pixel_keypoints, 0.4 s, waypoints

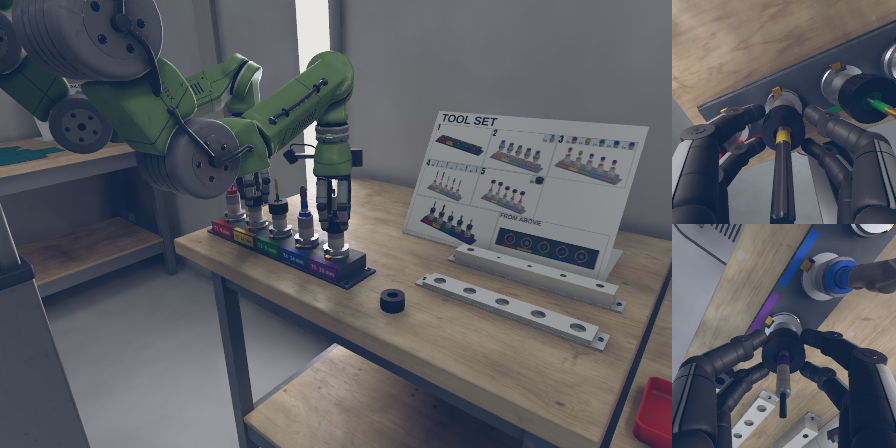R -1 -10 845, 4 92 38, 10 -38 92, 30, tips 18 -23 146, 18 23 146, -18 23 146, -18 -23 146. L -185 -65 998, 4 92 38, 42 33 -85, 35, tips 18 26 147, 18 -25 147, -18 -26 147, -18 26 147. Base. Camera 425, -4 -92 -38

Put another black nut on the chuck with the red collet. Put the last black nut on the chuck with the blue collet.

R495351472499454470496441478t500498500i500502501m500501501r500498500 L409342480421427487409421475i500500500m500499500r500500499 B500500500
